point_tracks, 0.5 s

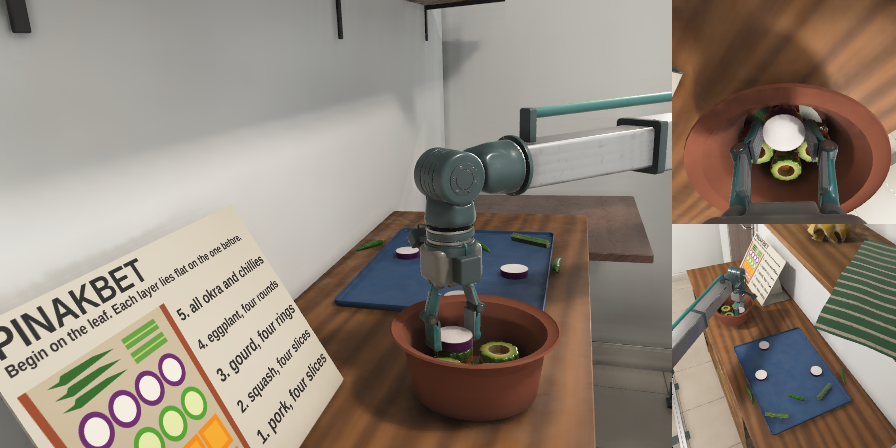R 165 156 830, 8 96 26, 92 -17 36, 52. Base. Camera 447, -8 -96 -26
0: (449.7, 252.5, 0.799)
1: (430.3, 339.2, 0.817)
2: (473.2, 327.1, 0.843)
base: (0.000, 0.000, 0.000)

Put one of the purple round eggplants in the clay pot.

0: (449.8, 254.2, 0.799)
1: (428.2, 341.6, 0.816)
2: (475.0, 328.1, 0.845)
